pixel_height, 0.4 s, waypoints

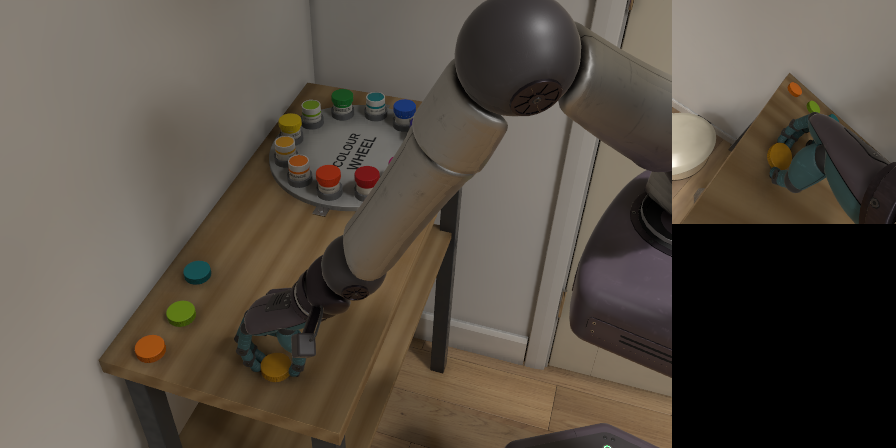R -117 834 655, 0 100 0, -95 0 33, 38, tips 15 20 124, 24 73 125, 7 73 125, -10 40 66, -21 39 59. Base. Camera 848, -3 66 75, 100 4 0

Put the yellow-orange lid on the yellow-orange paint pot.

R272328064500500500482t501518497i499493499m499491498r500500496l501501495 B500500500
